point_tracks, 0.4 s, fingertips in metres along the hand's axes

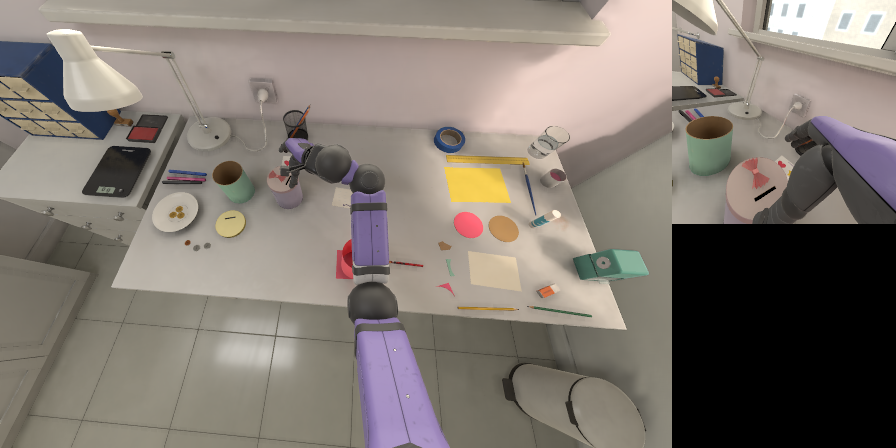R -141 -166 649, -45 30 84, -27 -94 20, 93, tips 15 -10 122, 21 103 119, 4 105 123, -13 105 119, -28 102 98. Base. Camera 694, 0 -40 -92
0: (299.6, 140.1, 0.548)
1: (291.0, 183.3, 0.638)
2: (282.0, 148.5, 0.660)
3 thumb: (0.015, -0.010, 0.122)
4 index: (0.021, 0.103, 0.119)
5 middle: (0.004, 0.105, 0.123)
6 ring: (-0.013, 0.105, 0.119)
7 little: (-0.028, 0.102, 0.098)
base: (0.000, 0.000, 0.000)

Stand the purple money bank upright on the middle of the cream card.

0: (294.6, 144.2, 0.551)
1: (279.8, 185.7, 0.632)
2: (275.8, 150.5, 0.659)
5 middle: (0.004, 0.106, 0.123)
6 ring: (-0.013, 0.106, 0.119)
